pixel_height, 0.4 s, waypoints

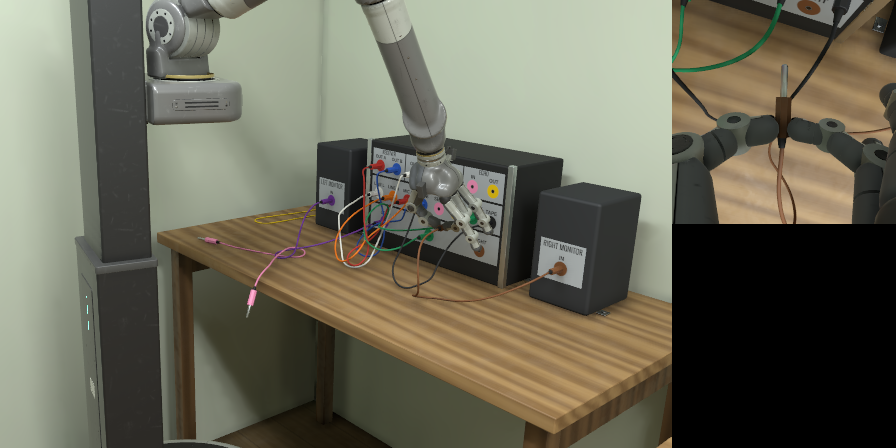R 251 441 1592, 23 92 32, 82 -1 -58, 7, tips 0 -17 158, 30 95 177, 0 13 160, -30 95 177. Camera 599, 1 27 96, 100 -3 0

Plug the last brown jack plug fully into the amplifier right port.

R458242110505526496493t500520486i500500500m500469476r500500500
